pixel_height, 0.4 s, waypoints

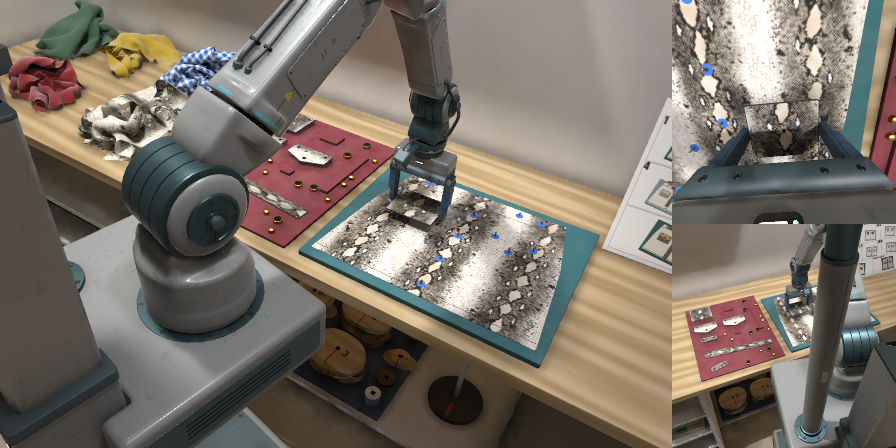R 188 667 911, 0 100 0, -84 0 55, 99. Base. Camera 712, 2 62 78, 100 -4 0

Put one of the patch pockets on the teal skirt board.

R415209026500500500489 B500500500
